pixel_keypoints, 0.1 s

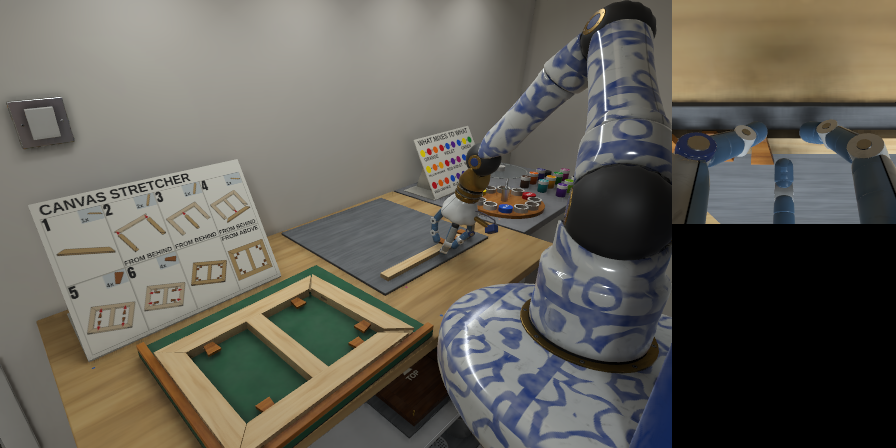R 283 51 1050, -17 78 61, -97 -3 -23, 34, tips 0 -26 147, 22 12 147, -22 13 147. Base. Camera 1325, -2 -91 -42

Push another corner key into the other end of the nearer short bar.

R625469496m500500500 B500500500
